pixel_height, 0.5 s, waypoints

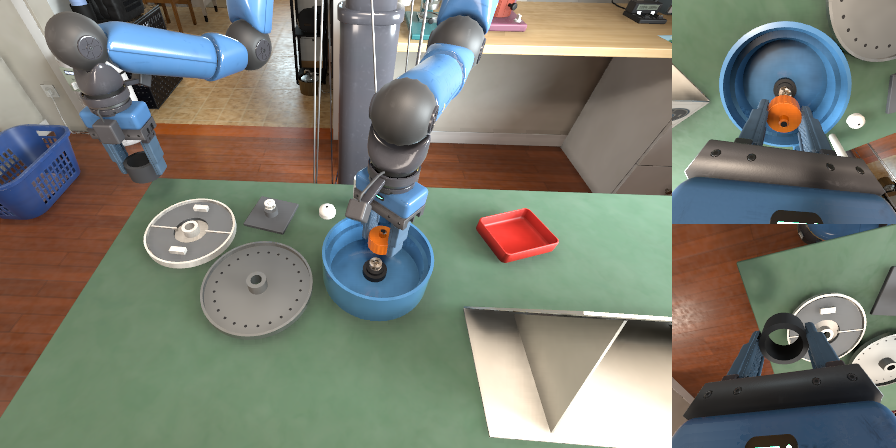R -374 405 529, 0 100 0, 100 0 -5, 58. L 79 422 361, 0 100 -1, -69 0 72, 43. Base. Camera 524, 0 73 68, 100 -1 0

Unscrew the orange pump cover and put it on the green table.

R142164119500500500492 L409216107500613500491 B500500500
